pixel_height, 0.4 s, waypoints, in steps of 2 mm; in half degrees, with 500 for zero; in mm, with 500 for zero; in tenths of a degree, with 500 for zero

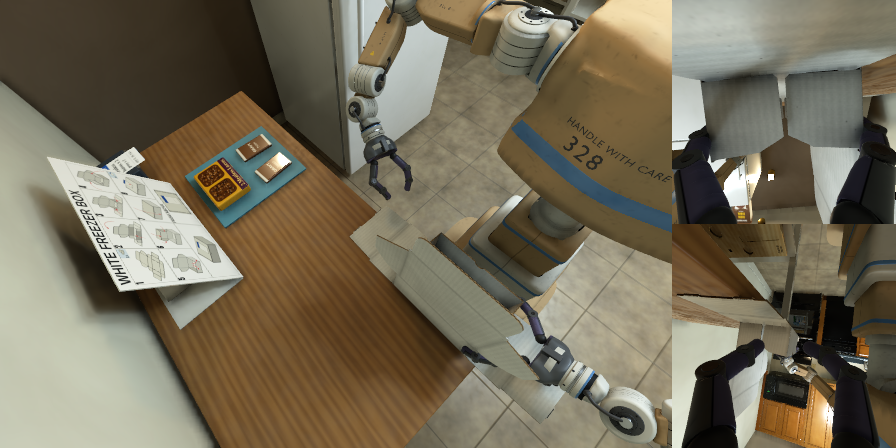R 108 697 451, 36 47 -81, 88 11 46, 45, tips 0 -31 146, 0 31 147. L 274 698 108, -63 38 68, -74 -5 -67, 126, tips 0 84 138, 0 -81 140. Base. Camera 1574, -7 89 45, 100 8 0

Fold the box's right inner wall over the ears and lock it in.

R398187432498513485501t500500500i500500500 L488320437500500500500t500478509i500539509 B500500500
